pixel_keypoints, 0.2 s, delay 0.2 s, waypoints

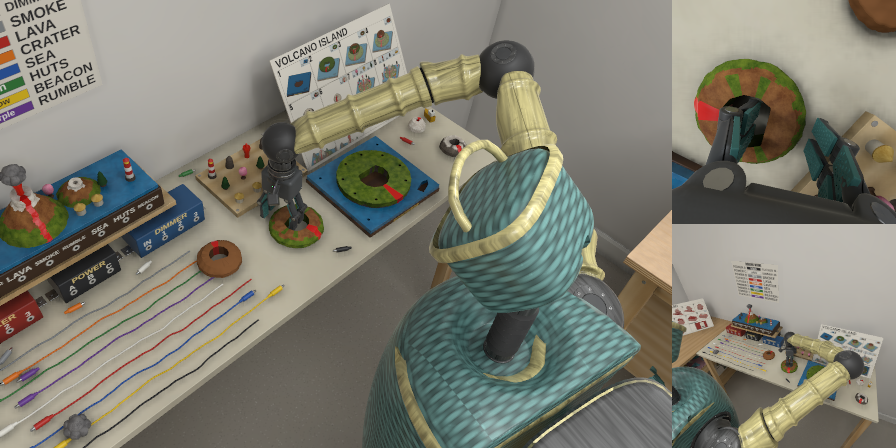R -130 -24 1560, -6 65 76, -87 -40 27, 68. Base. Camera 1204, 6 -65 -76

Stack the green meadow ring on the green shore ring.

R445433500456493503434477498 B500500500
